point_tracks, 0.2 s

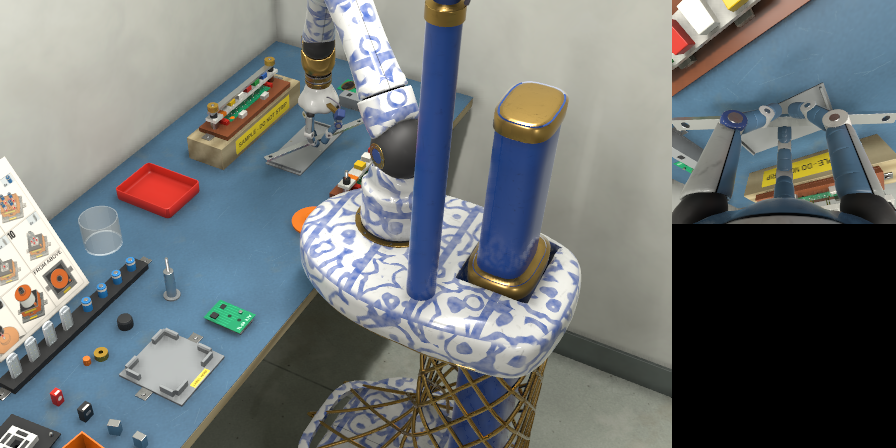R -40 -199 2104, 0 77 64, -100 2 -3, 16, tips 0 -12 147, 12 7 146, -19 12 147. Base. Camera 1275, 0 -77 -64
0: (317.6, 93.1, 2.027)
1: (325.7, 137.3, 2.105)
2: (310.2, 137.6, 2.103)
3: (0.000, -0.012, 0.147)
4: (0.012, 0.007, 0.146)
5: (-0.019, 0.012, 0.147)
base: (0.000, 0.000, 0.000)

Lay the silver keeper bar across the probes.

0: (326.0, 97.2, 1.990)
1: (331.0, 142.8, 2.065)
2: (321.9, 141.9, 2.068)
3: (0.000, -0.010, 0.145)
4: (0.010, 0.007, 0.145)
5: (-0.013, 0.007, 0.145)
